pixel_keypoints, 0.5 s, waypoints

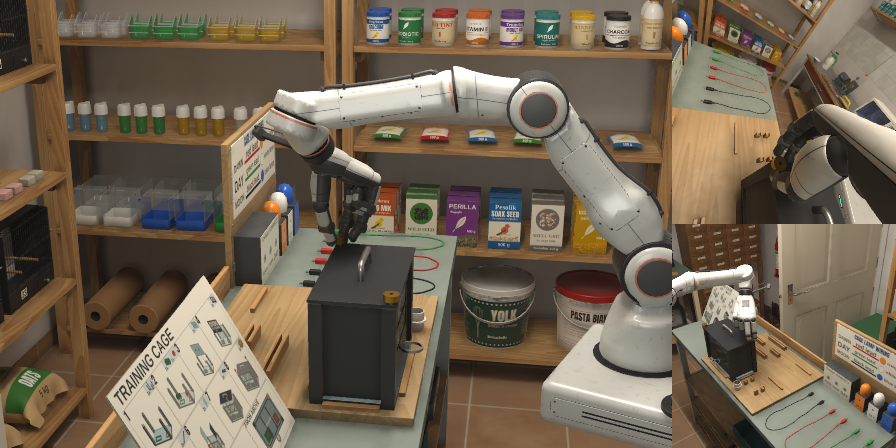R 9 18 1941, 0 95 32, 70 -23 67, 23, tips 22 44 176, 35 88 178, 9 89 177, -14 61 80, -31 60 72. Base. Camera 889, -1 -95 -32

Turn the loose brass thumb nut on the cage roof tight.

R503420499502516495506503503t500498500i499503500m500501500r500496505l500498504 B500500500
